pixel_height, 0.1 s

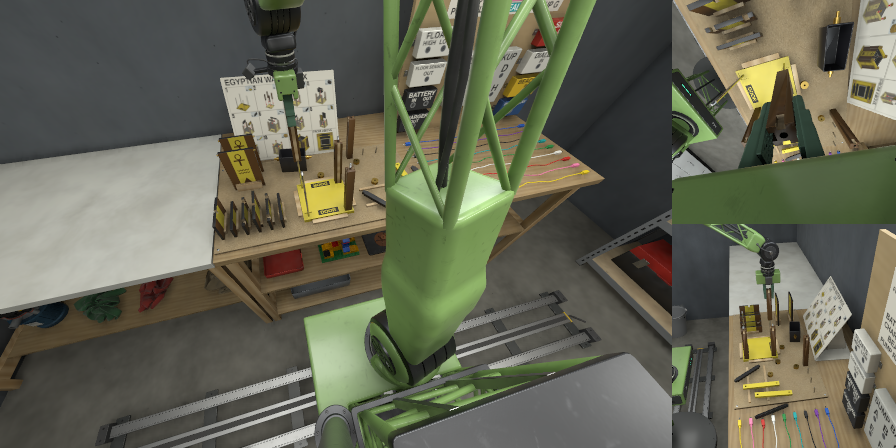R -125 340 599, 0 100 0, -25 0 97, 23. Camera 599, 0 81 59, 100 0 0

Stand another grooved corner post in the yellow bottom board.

R293136219500500500489
